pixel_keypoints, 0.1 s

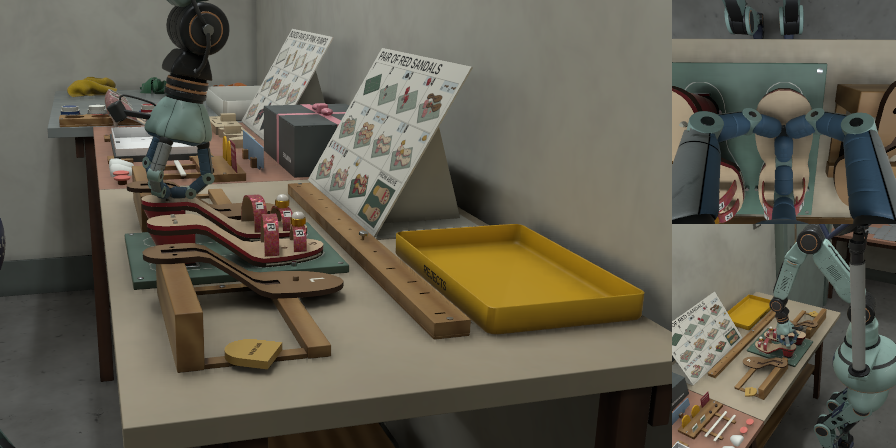R -249 -36 1250, -21 96 20, 22 -15 96, 6, tips 0 -12 129, 9 6 129, -9 5 128. Base. Camera 377, 1 -96 -27

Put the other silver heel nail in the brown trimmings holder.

R355345504326462498334460501t500516487i478486475m522487477 B500500500
